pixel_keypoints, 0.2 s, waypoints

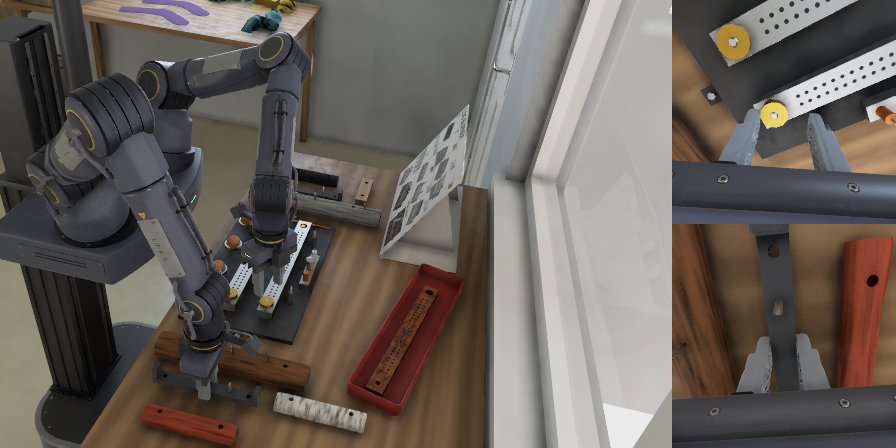R -232 294 1075, -9 80 59, -21 56 -80, 22. L -141 125 1236, -9 81 59, 68 -38 63, 43. Base. Camera 910, 9 -81 -58

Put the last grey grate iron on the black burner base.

R382586516385653507380663523 L450447591442502587452525585 B501500500
